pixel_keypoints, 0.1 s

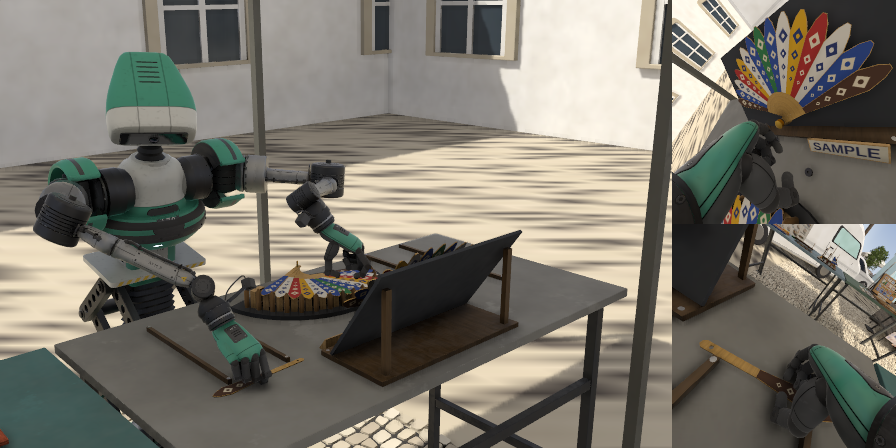R -170 329 1597, 12 92 37, 69 19 -70, 9, tips 18 29 106, 18 62 108, 6 44 69, -10 41 61, -21 40 55. L 26 132 1825, 2 96 28, -99 -3 16, 18, tips 17 -24 106, 17 -70 108, 7 -43 74, -10 -41 66, -21 -39 59. Base. Camera 757, -1 -96 -28

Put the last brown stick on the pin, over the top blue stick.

R409654498415726497422732499t500501499i500496499m500500500r500500501l500500500 L509509500501580500520582500t499500500i500500500m500500500r500500500l500500500 B500500500
